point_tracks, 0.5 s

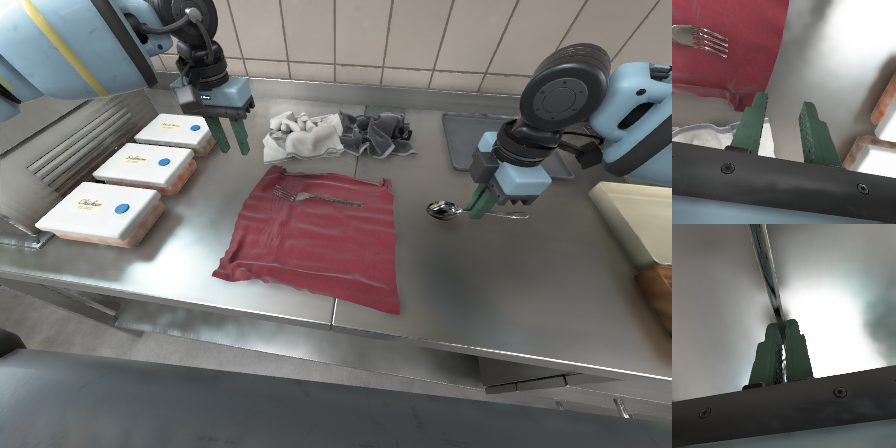R 251 -26 438, -1 60 80, 1 80 -60, 6. L -201 -153 483, 0 61 79, -99 -13 11, 31. Base. Head 6 53. Camera 394, 0 -61 -79
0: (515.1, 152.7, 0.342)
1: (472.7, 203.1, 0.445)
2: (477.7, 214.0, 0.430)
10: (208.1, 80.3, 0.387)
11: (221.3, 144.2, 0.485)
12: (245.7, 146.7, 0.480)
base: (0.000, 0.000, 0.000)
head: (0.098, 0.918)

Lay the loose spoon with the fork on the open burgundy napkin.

0: (445.2, 135.5, 0.350)
1: (420.4, 190.0, 0.452)
2: (422.3, 198.1, 0.440)
10: (207.8, 80.3, 0.387)
11: (221.1, 144.2, 0.485)
12: (245.6, 146.7, 0.480)
head: (0.096, 0.918)
